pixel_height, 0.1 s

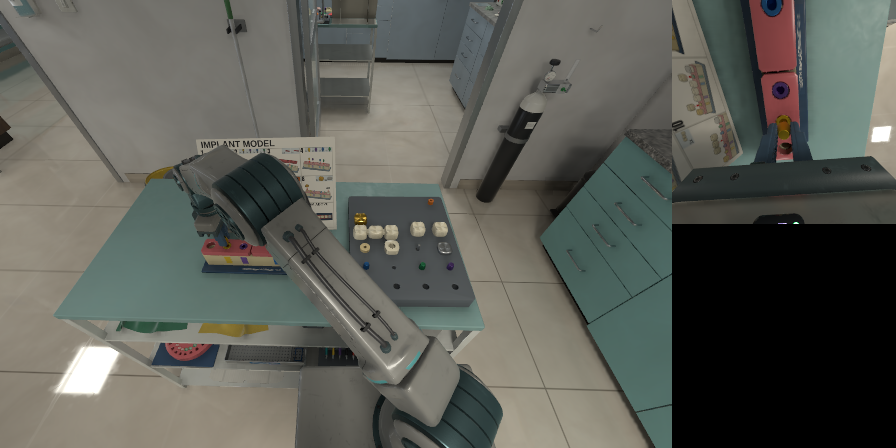R -317 627 501, 0 100 -1, -3 -1 -100, 16. Base. Camera 736, 0 75 66, 100 0 0

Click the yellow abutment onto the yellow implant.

R224240099500500499484 B500500500
